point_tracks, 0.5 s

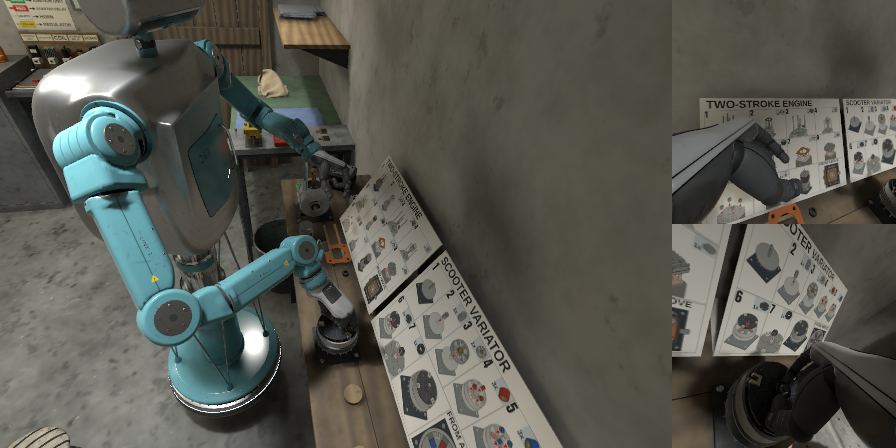R 3 244 842, -3 76 65, 77 43 -47, 10, tips 18 30 107, 18 63 108, 6 45 62. L 4 -88 1016, 10 99 -10, -98 9 -18, 15, tips 15 -26 124, 15 -69 125, 6 -44 74. Base. Camera 836, 6 -75 -66
0: (337.9, 292.2, 0.765)
1: (331.4, 320.0, 0.849)
2: (341.0, 326.9, 0.835)
3: (0.018, 0.030, 0.107)
4: (0.018, 0.063, 0.108)
5: (0.006, 0.045, 0.062)
10: (332.1, 153.5, 1.028)
11: (330.4, 193.6, 1.013)
12: (342.2, 192.7, 1.019)
13: (0.015, -0.026, 0.124)
14: (0.015, -0.069, 0.125)
15: (0.006, -0.044, 0.074)
base: (0.000, 0.000, 0.000)

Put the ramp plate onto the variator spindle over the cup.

0: (338.1, 292.4, 0.766)
1: (333.2, 321.3, 0.848)
2: (339.6, 325.8, 0.839)
3: (0.018, 0.032, 0.105)
4: (0.019, 0.058, 0.106)
5: (0.006, 0.045, 0.063)
10: (332.1, 153.4, 1.028)
11: (330.4, 193.5, 1.013)
12: (342.2, 192.7, 1.020)
14: (0.015, -0.068, 0.125)
15: (0.006, -0.043, 0.073)
